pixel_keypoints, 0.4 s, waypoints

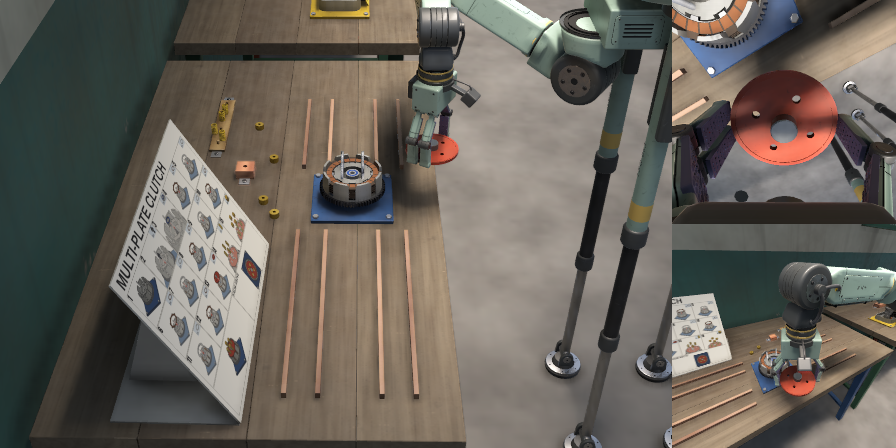R 182 -148 1739, 2 79 61, 50 -54 68, 98. Base. Camera 1052, -1 -80 -60

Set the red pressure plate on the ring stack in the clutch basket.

R598320478585428478604383479 B500500500
